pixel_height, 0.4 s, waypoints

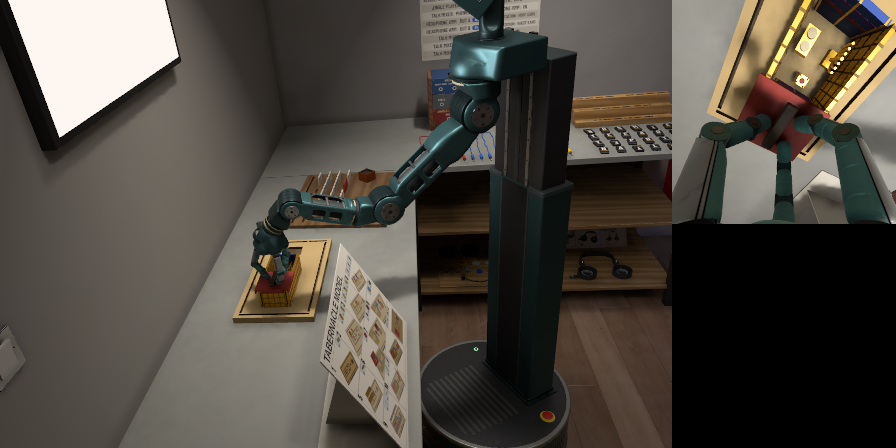R -274 888 1335, -3 100 2, 99 4 -10, 31, tips 0 -27 152, 20 11 152, -20 11 152. Base. Camera 992, -6 48 87, 99 11 0

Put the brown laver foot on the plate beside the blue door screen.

R275273109500500500497t500504499i499500500m501500500 B500500500
